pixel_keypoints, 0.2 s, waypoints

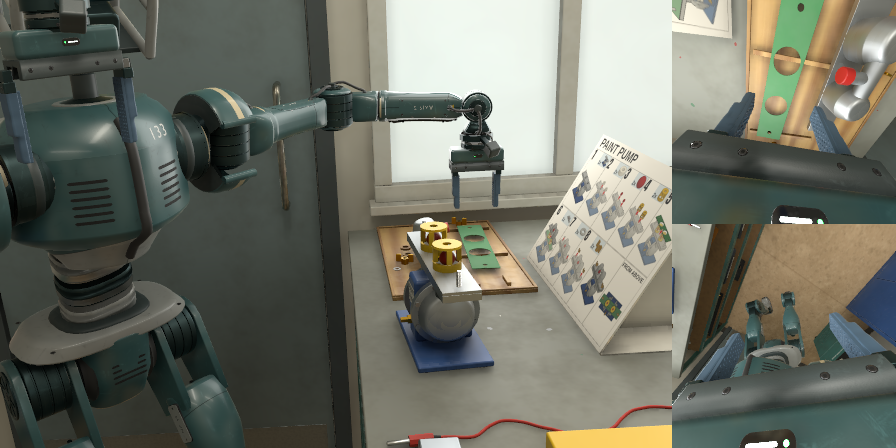R -284 -92 757, 6 95 31, -71 26 -65, 110. L 305 -49 1492, 6 95 31, -100 5 5, 72. Base. Camera 558, -6 -95 -31

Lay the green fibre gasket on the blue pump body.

R224208500 L638414517618495517659492516 B500500500
